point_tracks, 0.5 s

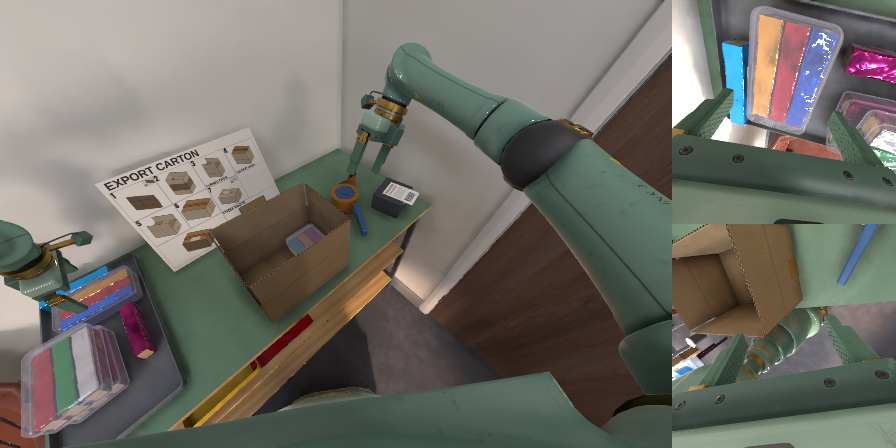R 71 -137 551, -34 79 52, 68 -18 72, 90. L -636 156 544, -22 60 77, 62 70 -36, 110. Base. Head -7 50. Camera 635, 0 -64 -77
0: (385.9, 117.3, 0.490)
1: (349.8, 167.6, 0.512)
2: (375.9, 167.5, 0.591)
10: (32.8, 264.6, 0.452)
11: (78.9, 309.3, 0.521)
12: (68.2, 266.6, 0.568)
base: (0.000, 0.000, 0.000)
head: (-0.121, 0.872)

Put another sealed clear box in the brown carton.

0: (385.7, 117.4, 0.491)
1: (349.6, 167.6, 0.513)
2: (375.8, 167.6, 0.592)
10: (58.6, 268.9, 0.498)
11: (97.8, 310.0, 0.566)
12: (86.9, 270.8, 0.614)
base: (0.000, 0.000, 0.001)
head: (-0.118, 0.872)
